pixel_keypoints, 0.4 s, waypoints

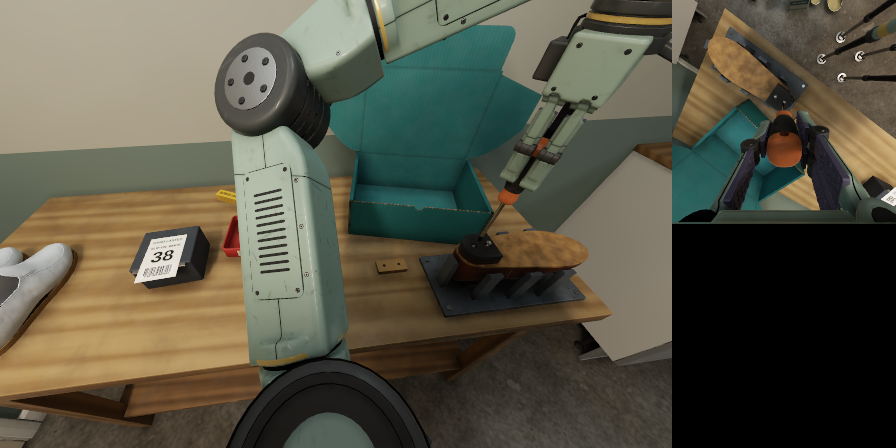R 265 -79 330, 2 68 73, -75 50 -44, 31. Base. Head -4 46. Camera 499, 0 -69 -72

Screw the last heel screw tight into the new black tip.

R769255490690397503707423485 B500500500 E499499
